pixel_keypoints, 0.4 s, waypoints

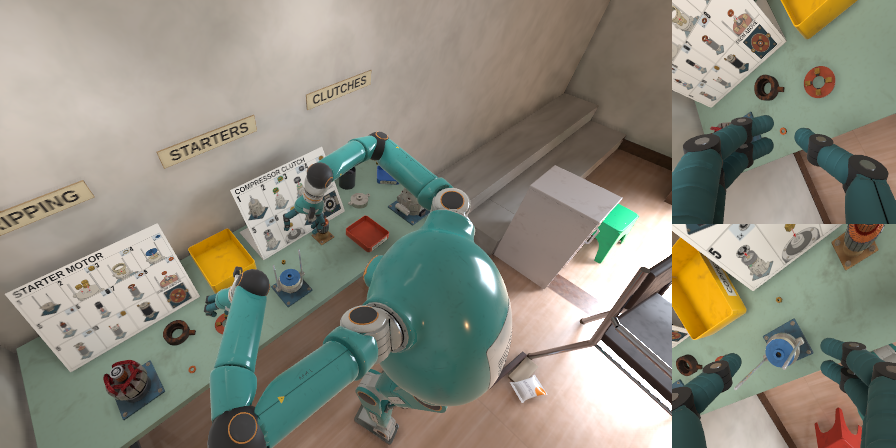R -111 12 1128, -28 62 73, 94 3 34, 74, tips 0 -49 146, 12 41 147, -12 42 147. L -311 235 937, -54 42 73, 84 26 47, 19, tips 0 19 145, 12 -17 146, -12 -17 146. Base. Camera 1087, 0 -68 -73

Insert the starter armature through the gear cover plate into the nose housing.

R486458528462494517484490529t500505500i500501500m500501500 L400610500392629500378626500t500500500i500500500m500500500 B500500500
